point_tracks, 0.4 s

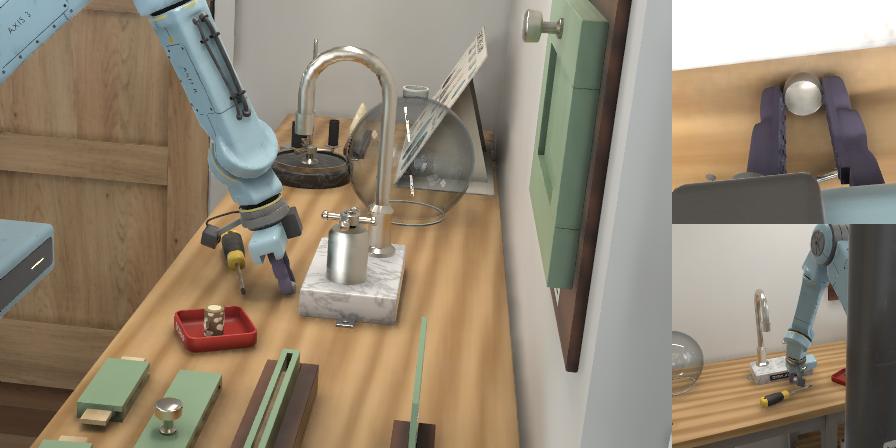R -70 76 1526, 30 91 29, -4 32 -95, 22. Base. Camera 1415, 6 -95 -32
0: (258.9, 199.6, 1.491)
1: (287.4, 271.2, 1.546)
2: (284.8, 282.0, 1.506)
base: (0.000, 0.000, 0.000)

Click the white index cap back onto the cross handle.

0: (269.2, 142.6, 1.460)
1: (297.9, 218.9, 1.510)
2: (295.9, 226.2, 1.479)
